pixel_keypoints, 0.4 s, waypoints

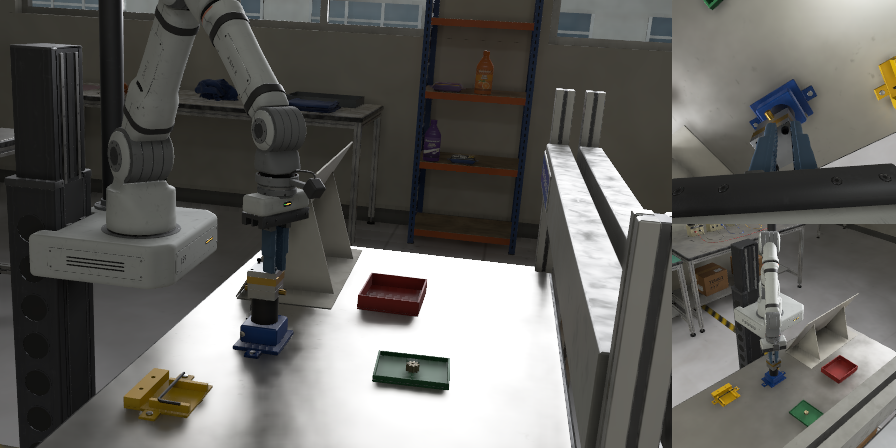R -102 66 1317, -5 97 25, -63 17 -76, 14. Base. Camera 1349, 5 -97 -25

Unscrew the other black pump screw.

R439452499442556495433559503
